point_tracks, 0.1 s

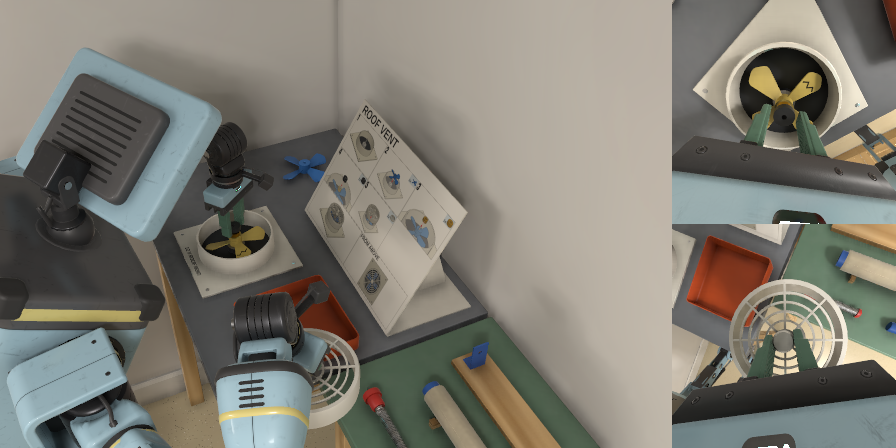R -49 218 1182, 22 43 88, 87 32 -37, 27. L -220 2 1605, 0 76 65, -47 57 -67, 37. Base. Camera 1118, -1 -76 -65
0: (282.8, 338.6, 1.077)
1: (291.2, 355.4, 1.191)
2: (316.6, 367.0, 1.174)
10: (226.8, 179.2, 1.528)
11: (224.5, 231.7, 1.586)
12: (239.3, 216.5, 1.624)
base: (0.000, 0.000, 0.000)

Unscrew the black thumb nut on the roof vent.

0: (282.5, 338.2, 1.077)
1: (293.9, 356.4, 1.188)
2: (313.4, 365.3, 1.175)
10: (226.7, 179.2, 1.528)
11: (224.4, 231.7, 1.587)
12: (239.3, 216.5, 1.624)
